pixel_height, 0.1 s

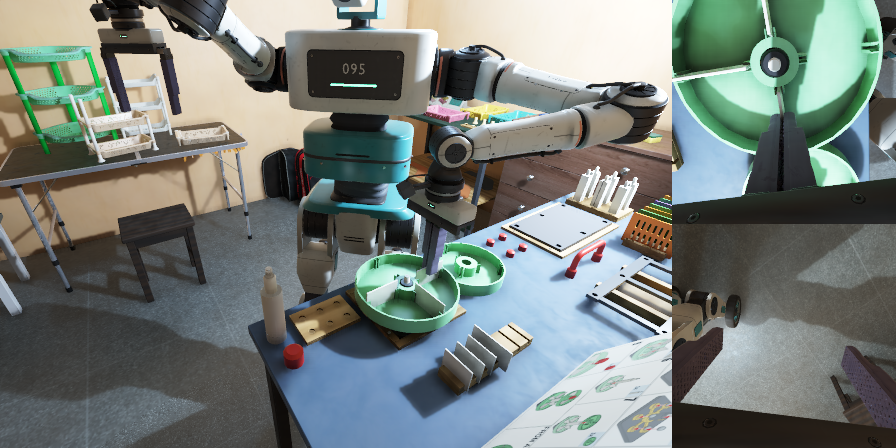R -446 175 856, 0 100 0, -98 0 21, 128. L 197 443 581, 0 100 0, -53 0 85, 2. Base. Camera 517, 0 50 86, 100 0 0

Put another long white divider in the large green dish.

L429266073500500500515 B500500500
